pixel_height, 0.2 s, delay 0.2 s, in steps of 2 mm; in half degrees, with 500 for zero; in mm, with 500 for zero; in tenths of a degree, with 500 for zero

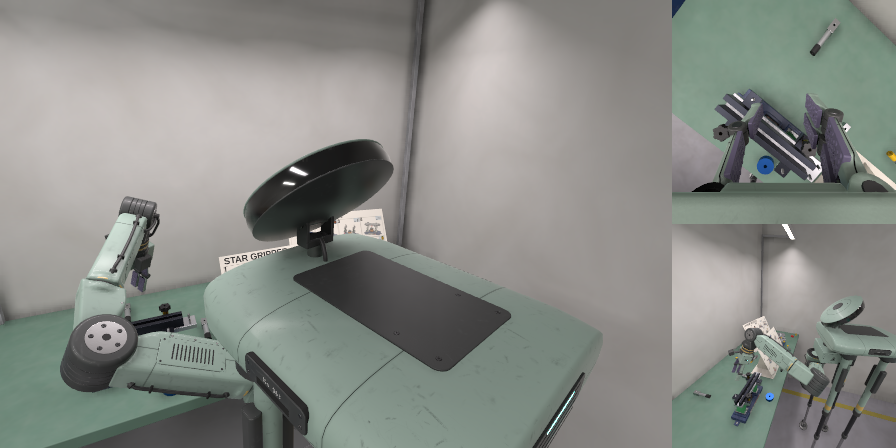R -543 499 854, -34 93 17, 39 -2 92, 53. Base. Camera 1580, 1 33 94, 100 -3 0

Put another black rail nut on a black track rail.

R151271539508505500500 B500500500
